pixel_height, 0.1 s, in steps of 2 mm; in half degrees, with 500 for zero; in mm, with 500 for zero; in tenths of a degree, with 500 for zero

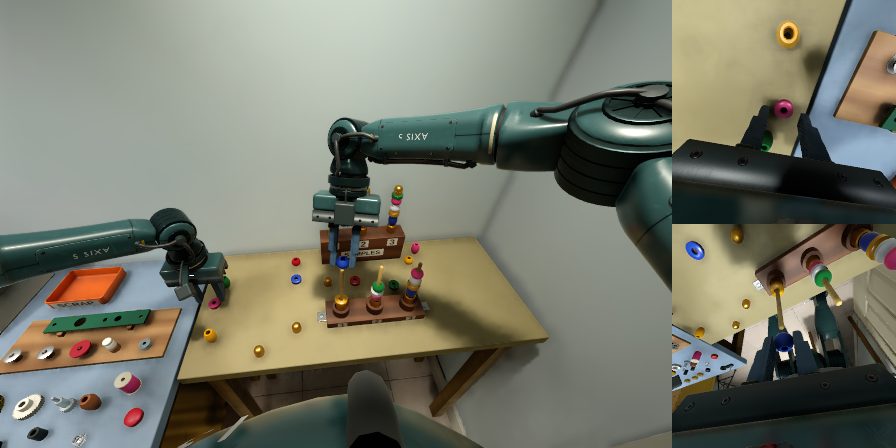R 13 355 312, -6 91 -40, 99 0 -16, 24. L -291 513 338, 0 100 0, -99 0 -11, 38. Base. Camera 1329, 0 65 76, 100 0 0

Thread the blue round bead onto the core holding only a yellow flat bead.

R342261483500500500494 L211297405 B500500500
